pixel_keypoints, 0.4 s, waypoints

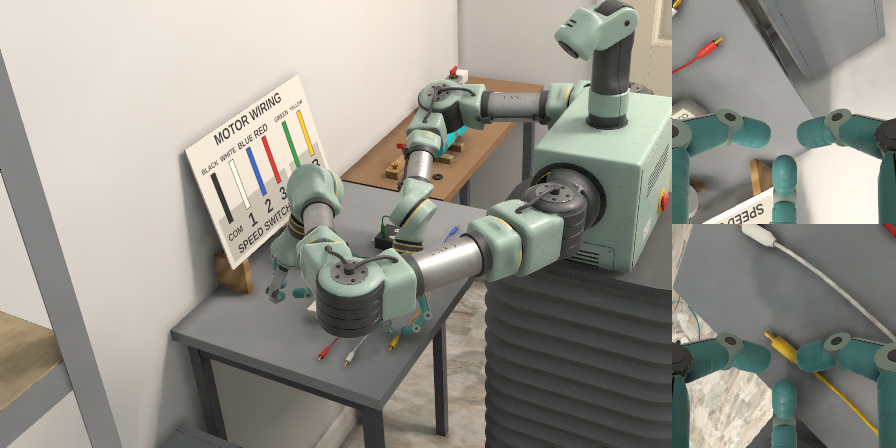R 115 213 1660, -15 99 8, 44 -1 90, 22, tips 0 -19 132, 16 9 133, -16 10 133. L -92 128 1549, -24 78 58, -51 41 -76, 22, tips 0 19 133, 16 -9 132, -17 -9 132. Base. Camera 1076, -9 -85 -52

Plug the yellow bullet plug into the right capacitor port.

R564590501552681504558677499t500504501i495498500m504497500 L463528500442612499456594501t500500500i500500500m500500500 B500500500
